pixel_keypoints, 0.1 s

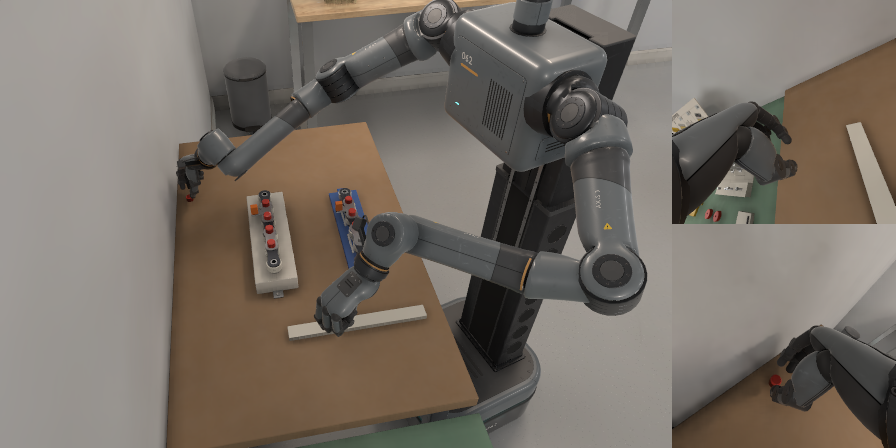R -412 -98 1517, -20 79 58, -57 -58 59, 30, tips 16 23 123, 26 70 125, 6 70 124, -13 40 67. L 5 190 1041, 1 73 69, 82 -41 41, 13, tips 16 -26 123, 25 -67 125, 6 -44 75, -13 -40 66. Base. Camera 1012, -2 -72 -69

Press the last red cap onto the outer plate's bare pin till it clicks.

R355399508357460509351447506t500504500i500496500m500496500r500500500 L501585500510638501494652499t500499500i500501500m500500500r500500500 B500500500
